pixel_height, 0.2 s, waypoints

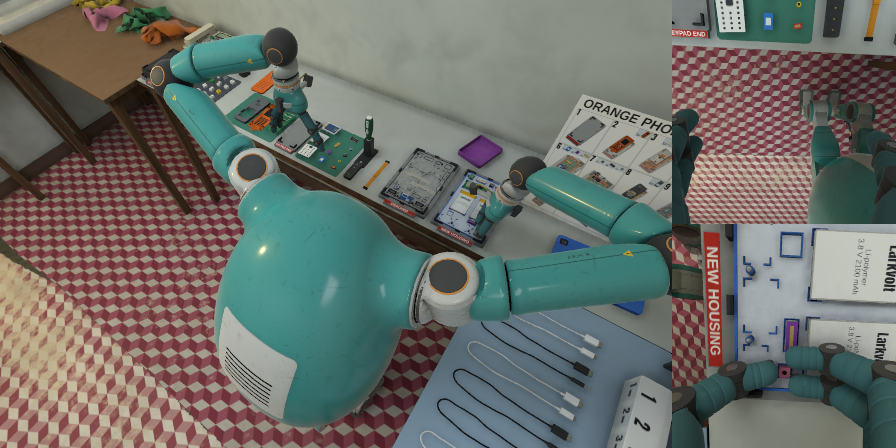R 331 820 537, -16 98 9, 51 1 86, 5, tips 0 -13 130, 12 9 130, -12 10 130. L -140 628 713, 0 100 0, 80 0 -59, 126, tips 0 75 145, 12 -74 147, -12 -74 147. Base. Camera 827, -5 82 57, 100 6 0

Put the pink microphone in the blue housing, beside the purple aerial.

R479225010500500500501t500500500i500500500m500502501 L297134200 B500500500
